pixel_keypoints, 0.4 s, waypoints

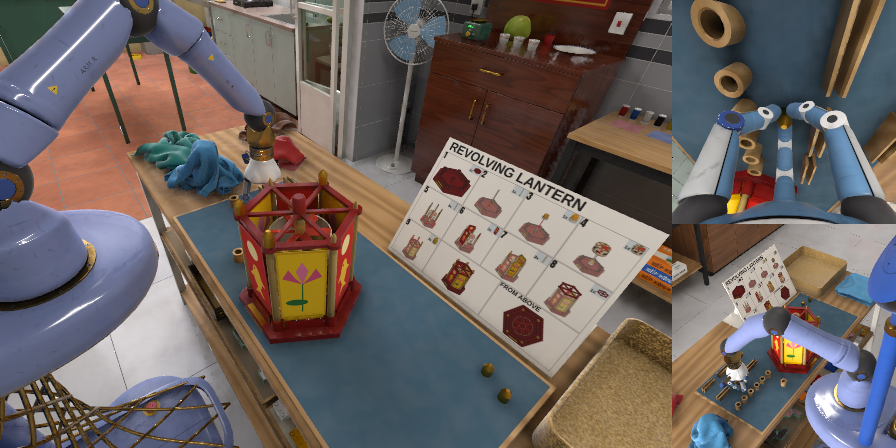R -195 -42 964, -6 85 52, 98 -3 17, 11, tips 0 -13 146, 12 5 146, -12 9 146. Base. Camera 1396, 4 -79 -62

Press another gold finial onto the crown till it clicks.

R425396470423460473431460471t500509496i485495492m512491493 B500500500
